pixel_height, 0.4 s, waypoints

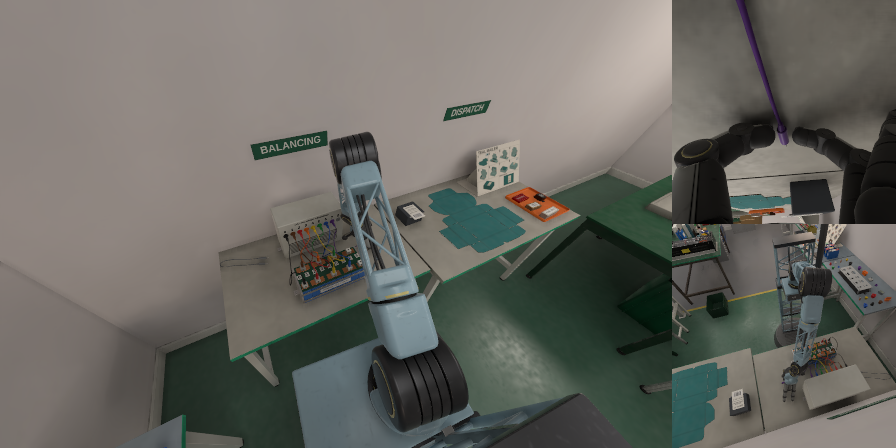R 169 948 818, 35 91 20, -33 -8 94, 19, tips 0 -22 157, 30 124 158, 0 20 160, -30 122 159. Camera 955, 0 71 71, 100 0 0

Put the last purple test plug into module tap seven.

R365240005500500500492t500504501i500501499m500495500r500502498
